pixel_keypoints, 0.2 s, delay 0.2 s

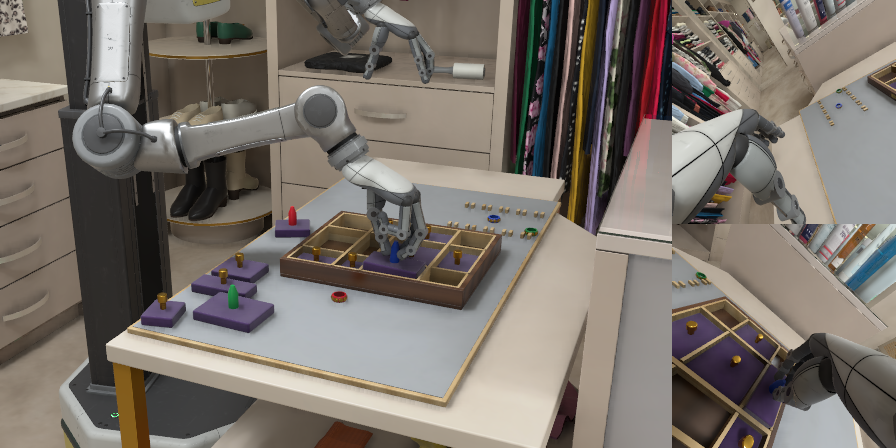R 86 35 1276, 1 95 31, 94 10 -32, 9, tips 17 42 135, 27 66 135, 7 69 135, -11 43 72. L 125 -309 1724, 0 93 36, -98 -7 19, 104, tips 9 10 133, 25 -112 135, 6 -113 135, -11 -113 131. Base. Camera 563, 0 -94 -35

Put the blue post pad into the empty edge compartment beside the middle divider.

R557431499548542501561544503t503512496i498489496m500500500r500500500 L560189500 B500500500
